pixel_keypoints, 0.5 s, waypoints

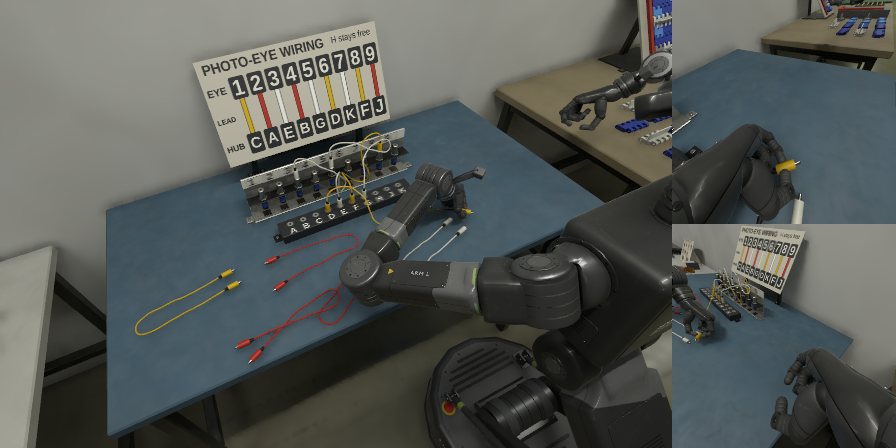R 697 -277 1038, -24 88 42, -78 -43 45, 9, tips 17 30 107, 18 64 107, 7 44 74, -10 40 66, -21 39 60. L 372 -30 1026, 47 76 46, -28 62 -73, 1, tips 18 -35 106, 19 -58 108, 7 -44 63, -10 -42 56, -22 -41 51. Base. Camera 785, -6 -67 -74

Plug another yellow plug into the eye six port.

R757295500742361498728355502t500499500i500500500m500500500r500500500l499500500 L615423489628476493629472486t501491496i501509496m500499500r499499500l501500500
